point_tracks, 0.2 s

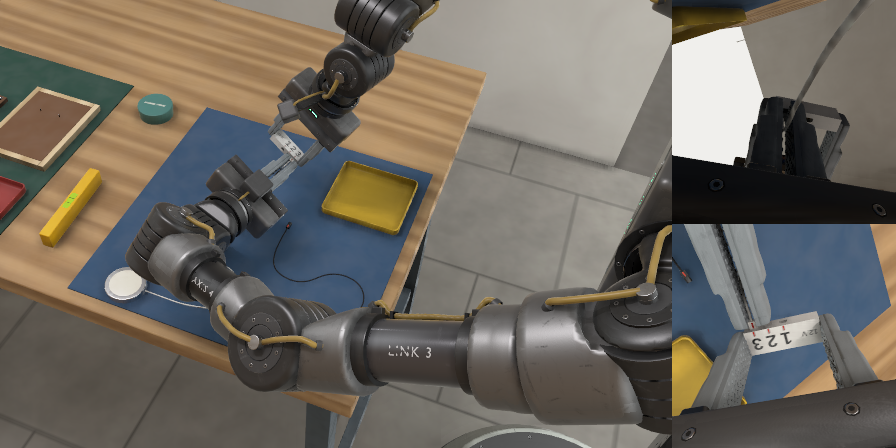R -69 -124 1156, -48 42 77, -68 -73 -3, 54. L -77 -90 1152, 55 -53 65, -68 -73 -3, 5. Camera 905, 5 -65 -75
0: (326.8, 99.4, 1.064)
1: (306.3, 159.7, 1.157)
2: (273.4, 124.4, 1.155)
10: (235.0, 204.8, 1.074)
11: (279.1, 158.5, 1.152)
12: (290.1, 170.4, 1.152)

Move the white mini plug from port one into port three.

0: (326.1, 100.2, 1.061)
1: (302.6, 158.9, 1.153)
2: (274.1, 128.0, 1.151)
10: (236.0, 203.6, 1.075)
11: (281.2, 158.7, 1.152)
12: (290.1, 168.3, 1.153)
